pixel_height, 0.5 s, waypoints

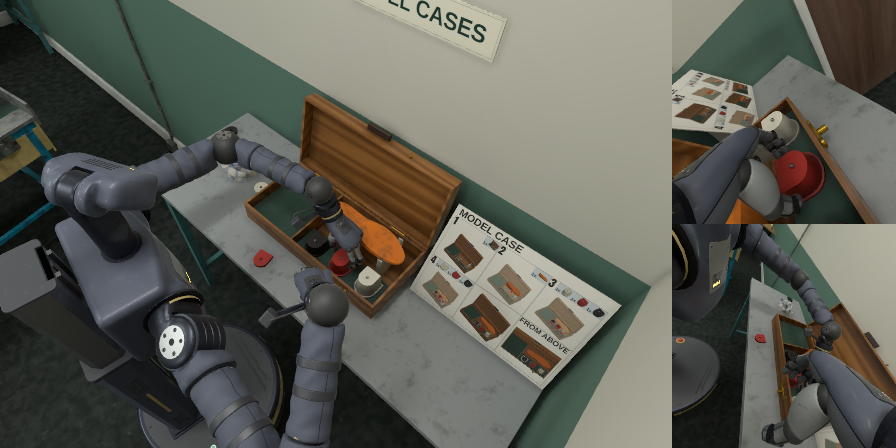R -57 852 402, 0 100 0, -29 0 96, 76, tips 15 1 125, 21 92 126, 4 93 126, -12 93 122, -27 92 108. L 26 1043 641, 1 100 0, -73 1 68, 59, tips 14 -9 124, 24 -84 125, 7 -84 126, -10 -40 65, -21 -39 58. Base. Camera 1122, 0 81 59, 100 0 0

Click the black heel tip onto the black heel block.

R307302271t500500500i500500500m500500500r500500500l500502500 L332231139499475500501t500500500i500500500m500500500r500500500l500500500 B500500500
